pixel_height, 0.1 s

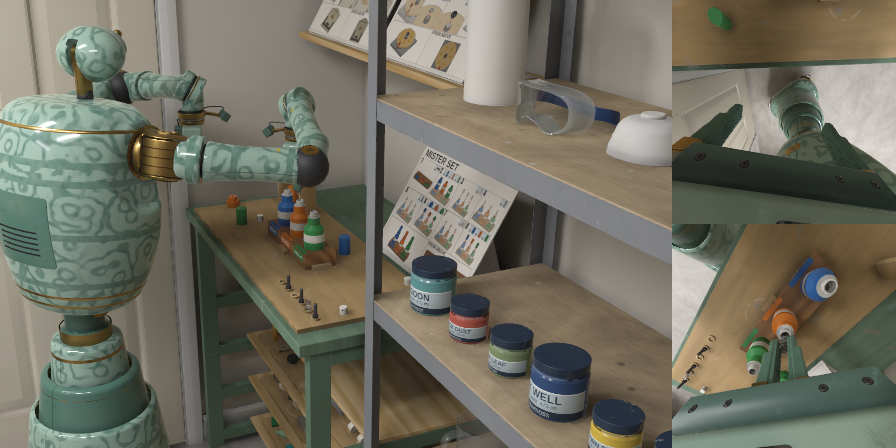R -97 683 2135, 0 100 1, 24 -1 97, 11. L -363 642 2141, 0 100 0, 14 0 -99, 110. Base. Camera 873, 0 35 94, 100 0 0

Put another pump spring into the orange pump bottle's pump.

R298185188500500500496 L194168231
